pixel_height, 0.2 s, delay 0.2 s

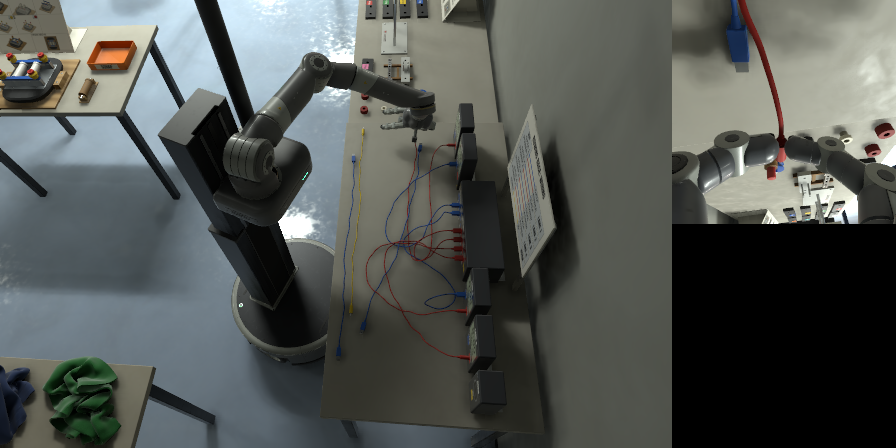R 198 1438 1304, -1 89 45, -97 -12 22, 4, tips 0 -17 158, 30 122 159, 0 11 160, -30 126 155. Base. Camera 1507, -7 86 51, 100 8 0

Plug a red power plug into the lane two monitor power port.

R421130080500534498496t500513492i500501499m500481487r500500500
